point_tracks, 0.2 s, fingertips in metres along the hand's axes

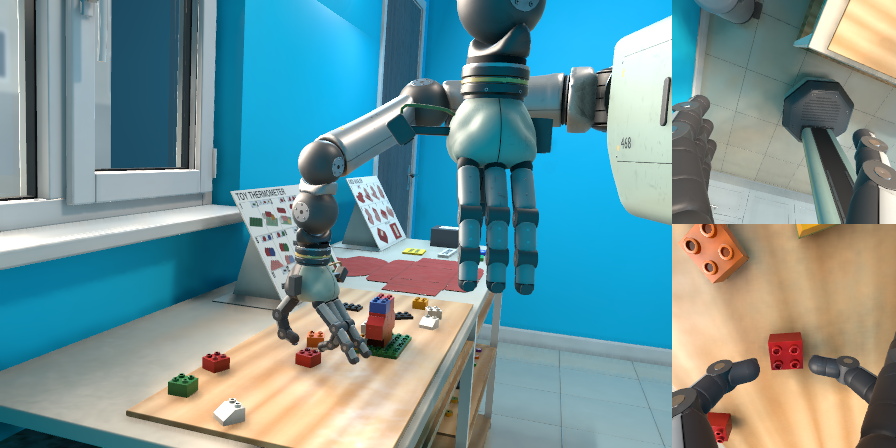R -48 209 1037, -6 99 13, 85 12 -52, 40, tips 0 -30 129, 23 99 132, 0 28 131, -23 102 129. L 136 32 573, -5 99 12, 6 -12 99, 126, tips 0 76 145, 23 -74 147, 0 -74 147, -23 -74 147. Base. Camera 373, 5 -99 -12
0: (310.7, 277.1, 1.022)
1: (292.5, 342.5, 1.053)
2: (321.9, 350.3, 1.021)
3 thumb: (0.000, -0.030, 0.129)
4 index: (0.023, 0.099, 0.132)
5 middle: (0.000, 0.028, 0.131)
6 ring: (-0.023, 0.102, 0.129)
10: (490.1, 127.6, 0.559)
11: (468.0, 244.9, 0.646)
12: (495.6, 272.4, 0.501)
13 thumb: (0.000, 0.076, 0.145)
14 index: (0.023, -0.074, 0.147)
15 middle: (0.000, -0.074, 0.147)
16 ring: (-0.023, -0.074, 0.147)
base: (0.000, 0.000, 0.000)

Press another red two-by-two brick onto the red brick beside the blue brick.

0: (310.8, 284.5, 1.024)
1: (294.6, 350.1, 1.053)
2: (319.5, 357.0, 1.026)
3 thumb: (0.000, -0.025, 0.129)
4 index: (0.023, 0.103, 0.129)
5 middle: (0.000, 0.023, 0.131)
10: (490.5, 127.4, 0.559)
11: (468.3, 244.8, 0.646)
12: (496.0, 272.1, 0.501)
